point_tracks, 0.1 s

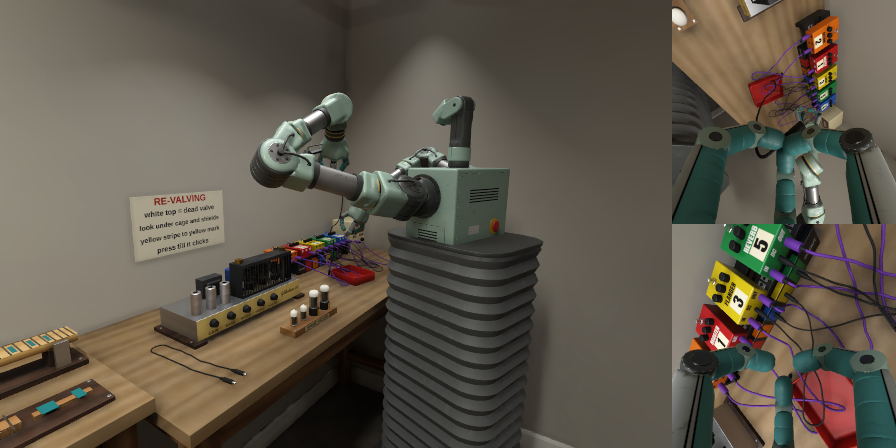R 45 40 1569, -48 75 46, 67 65 -36, 20, tips 0 -18 133, 16 9 132, -15 9 133. L -12 -151 1154, -6 70 71, -87 -38 31, 1, tips 0 7 129, 9 -3 133, -8 -2 134. Base. Camera 482, 1 -98 -17
0: (359.1, 211.2, 1.514)
1: (342.1, 229.1, 1.576)
2: (348.3, 235.1, 1.562)
3: (0.000, -0.018, 0.133)
4: (0.016, 0.009, 0.132)
5: (-0.015, 0.009, 0.133)
10: (333.1, 144.2, 1.068)
11: (328.4, 175.0, 1.157)
12: (334.0, 177.2, 1.150)
13: (0.000, 0.007, 0.129)
14: (0.009, -0.003, 0.133)
15: (-0.008, -0.002, 0.134)
base: (0.000, 0.000, 0.000)

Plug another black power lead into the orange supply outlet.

0: (359.1, 211.1, 1.514)
1: (342.1, 229.1, 1.576)
2: (348.3, 235.1, 1.561)
4: (0.015, 0.009, 0.132)
5: (-0.015, 0.008, 0.132)
10: (333.1, 144.1, 1.068)
11: (328.5, 175.0, 1.157)
12: (333.9, 177.2, 1.150)
13: (0.000, 0.001, 0.125)
14: (-0.007, 0.004, 0.119)
15: (0.011, 0.006, 0.117)
